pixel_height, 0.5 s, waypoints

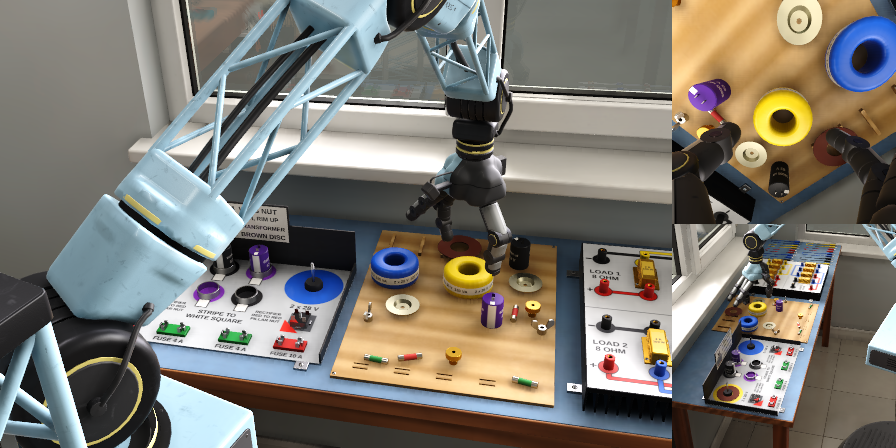R 195 754 1148, -1 100 0, -52 0 86, 97, tips 0 -61 176, 30 124 157, 0 59 178, -30 125 157. Base. Camera 841, -2 52 85, 100 4 0

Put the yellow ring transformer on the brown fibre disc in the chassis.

R467270033501501500501t500500500i500501500m500500500r500500500 B500500500
